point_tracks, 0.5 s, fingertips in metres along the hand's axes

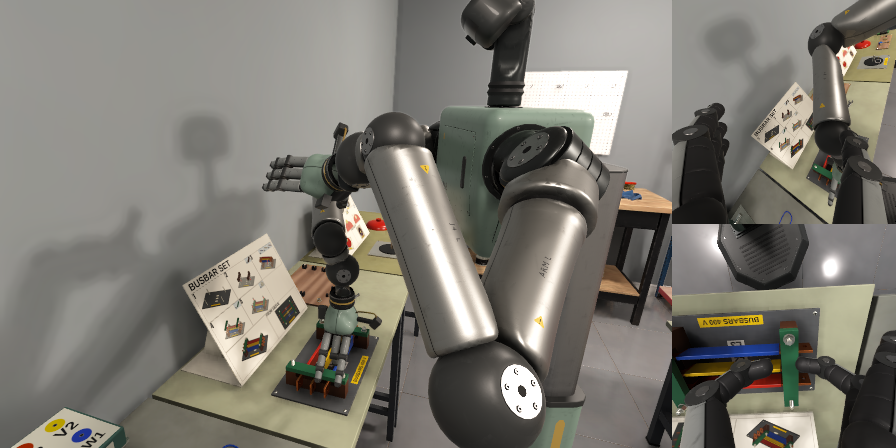R 13 327 950, -1 96 29, -30 28 -91, 23, tips 0 -21 129, 23 103 129, 0 20 131, -23 102 129. L -54 -66 747, -39 9 91, 88 34 34, 126, tips 0 76 145, 23 -74 147, 0 -74 147, -23 -74 147. Base. Camera 1548, 1 -95 -31
0: (340.9, 312.8, 0.914)
1: (342.7, 351.3, 0.969)
2: (337.6, 361.6, 0.930)
3 thumb: (0.000, -0.021, 0.129)
4 index: (0.023, 0.103, 0.129)
5 middle: (0.000, 0.020, 0.131)
6 ring: (-0.023, 0.102, 0.129)
10: (330.7, 176.2, 0.638)
11: (339.9, 202.3, 0.772)
12: (271.5, 174.5, 0.722)
13 thumb: (0.000, 0.076, 0.145)
14 index: (0.023, -0.074, 0.147)
15 middle: (0.000, -0.074, 0.147)
16 ring: (-0.023, -0.074, 0.147)
base: (0.000, 0.000, 0.000)

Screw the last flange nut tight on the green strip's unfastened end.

0: (333.4, 285.5, 1.008)
1: (334.9, 321.6, 1.065)
2: (331.8, 330.3, 1.024)
3 thumb: (0.000, -0.022, 0.129)
4 index: (0.023, 0.102, 0.130)
10: (330.7, 176.0, 0.639)
11: (339.8, 202.1, 0.774)
12: (271.6, 174.3, 0.724)
